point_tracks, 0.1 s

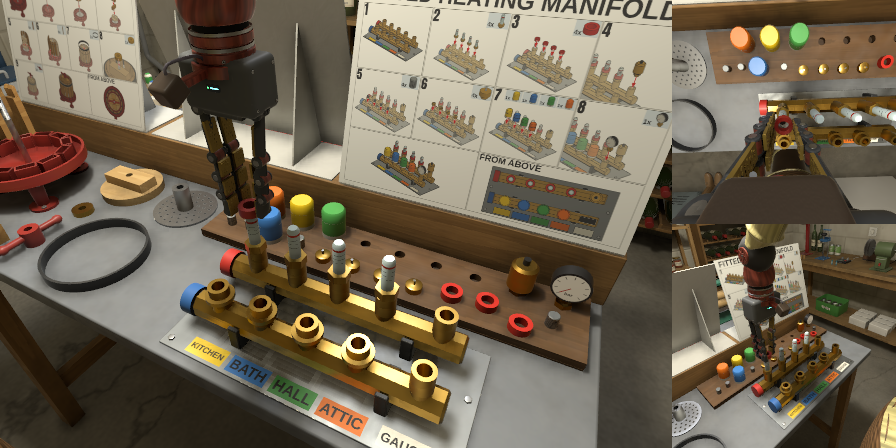R -111 -33 548, 2 80 60, 89 26 -37, 27. Base. Camera 1322, -2 -80 -60
0: (233.0, 106.5, 0.475)
1: (233.4, 192.7, 0.556)
2: (263.3, 201.6, 0.539)
base: (0.000, 0.000, 0.000)

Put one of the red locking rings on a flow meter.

0: (232.8, 108.3, 0.477)
1: (235.8, 194.7, 0.557)
2: (260.2, 202.0, 0.543)
